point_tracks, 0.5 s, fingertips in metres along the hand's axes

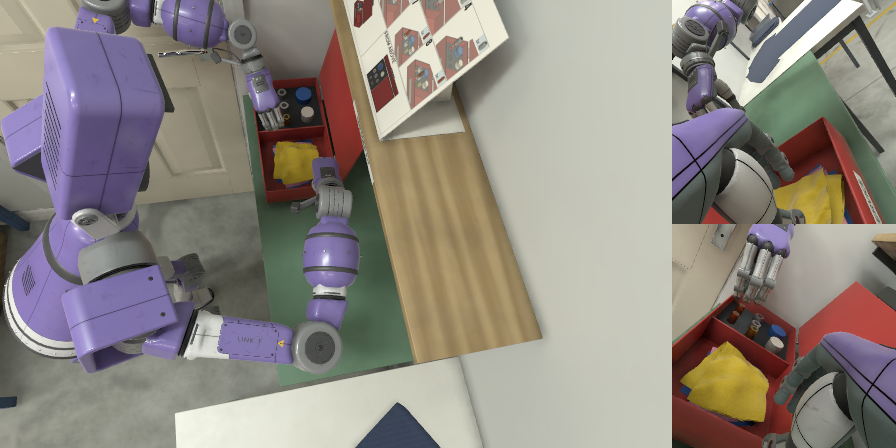R -45 -112 1064, -10 16 98, -5 -99 16, 29, tips 15 25 124, 21 69 125, 4 68 125, -13 69 122. L -185 -281 1105, 8 41 91, -36 -84 40, 28, tips 15 -25 124, 21 -68 126, 4 -69 125, -13 -69 121. Base. Camera 1113, 11 -35 -93
0: (321.0, 166.7, 0.946)
1: (318.2, 189.4, 1.060)
2: (317.3, 171.3, 1.068)
3 thumb: (0.015, 0.025, 0.124)
4 index: (0.021, 0.069, 0.125)
5 middle: (0.004, 0.068, 0.125)
6 ring: (-0.013, 0.069, 0.122)
10: (255.7, 88.4, 0.995)
11: (264.4, 113.1, 1.114)
12: (269.6, 126.2, 1.095)
13 thumb: (0.015, -0.025, 0.124)
14 index: (0.021, -0.068, 0.126)
15 middle: (0.004, -0.069, 0.125)
16 ring: (-0.013, -0.069, 0.121)
base: (0.000, 0.000, 0.000)

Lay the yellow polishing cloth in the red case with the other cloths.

0: (323.7, 177.0, 0.935)
1: (320.1, 197.0, 1.051)
2: (319.5, 178.6, 1.056)
4 index: (0.021, 0.068, 0.125)
5 middle: (0.004, 0.069, 0.125)
6 ring: (-0.012, 0.069, 0.122)
10: (254.6, 86.4, 0.990)
11: (262.5, 111.1, 1.110)
12: (268.0, 124.3, 1.091)
